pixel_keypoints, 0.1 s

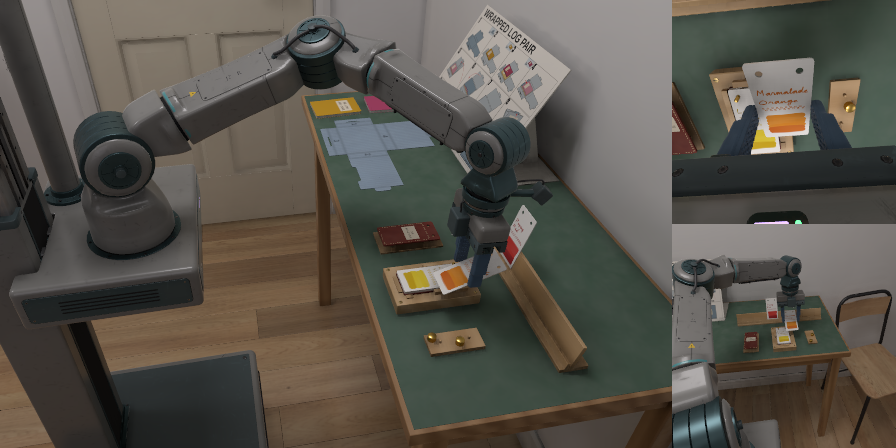R 216 70 947, -5 80 59, 18 59 -78, 53. Base. Camera 715, 0 -79 -61

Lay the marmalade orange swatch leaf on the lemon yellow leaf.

R638469521607537513621578518
